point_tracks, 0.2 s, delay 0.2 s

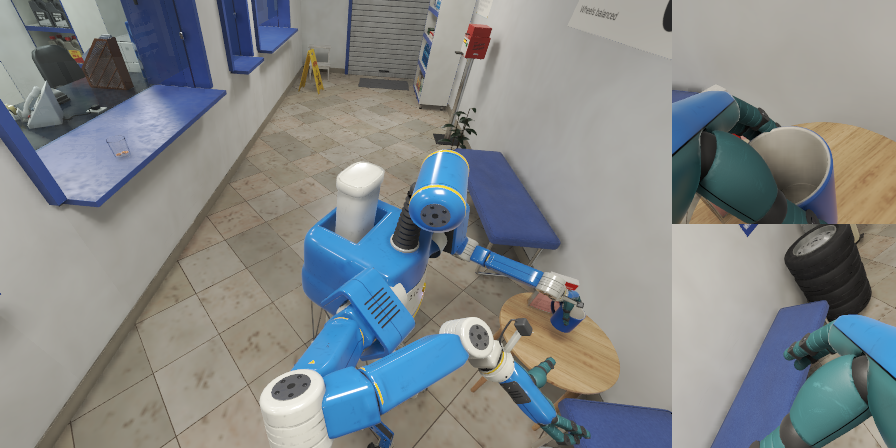R 428 323 566, 90 17 40, 8 84 -54, 96, tips 15 -12 123, 21 106 124, 4 106 125. L 895 345 1149, 31 90 32, -77 43 -46, 72, tips 16 0 126, 22 -86 126, 5 -88 127. Base. Camera 1665, 4 -75 -66
0: (521.5, 399.4, 0.518)
1: (549.0, 361.5, 0.597)
2: (579.2, 432.7, 0.535)
3: (0.015, -0.012, 0.123)
4: (0.021, 0.106, 0.124)
5: (0.004, 0.106, 0.125)
10: (568.3, 287.4, 1.110)
11: (565.0, 320.6, 1.127)
12: (575.0, 306.8, 1.170)
13: (0.016, 0.000, 0.126)
14: (0.022, -0.086, 0.126)
15: (0.005, -0.088, 0.127)
base: (0.000, 0.000, 0.000)

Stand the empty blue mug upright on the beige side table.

0: (521.1, 399.4, 0.518)
1: (548.8, 361.5, 0.597)
2: (579.0, 432.7, 0.535)
10: (556.8, 301.4, 1.165)
11: (555.6, 331.4, 1.187)
12: (562.7, 319.2, 1.225)
13: (0.018, -0.031, 0.126)
14: (0.020, -0.056, 0.120)
15: (0.006, -0.073, 0.124)
